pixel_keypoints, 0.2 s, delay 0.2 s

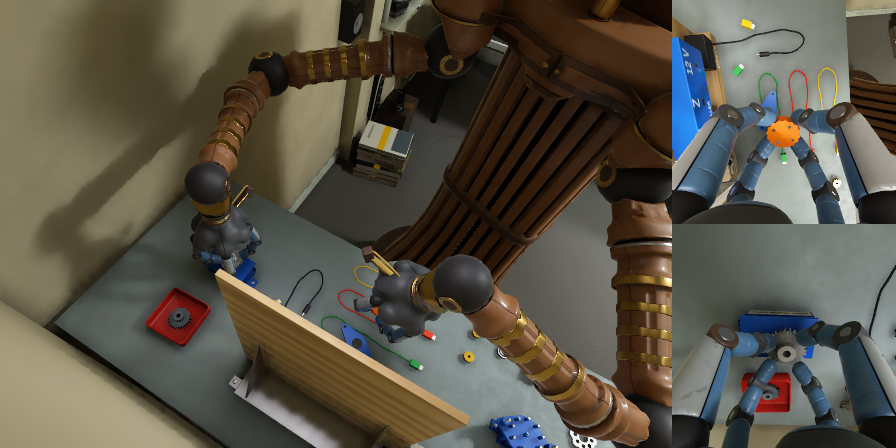R -265 81 969, -9 55 83, 30 81 -51, 38, tips 0 -27 176, 35 0 177, -1 31 176, -26 -1 176. L 91 166 810, -31 29 91, -10 -96 27, 35, tips 0 26 178, 27 -1 179, 0 -28 179, -27 -2 179. Base. Camera 965, 9 -55 -83

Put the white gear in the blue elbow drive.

R386511508392539503395561511t500505497i487500495m501490495r510501495 L570608500542605497545633503t500486493i470499482m499522489r530499482 B500500500
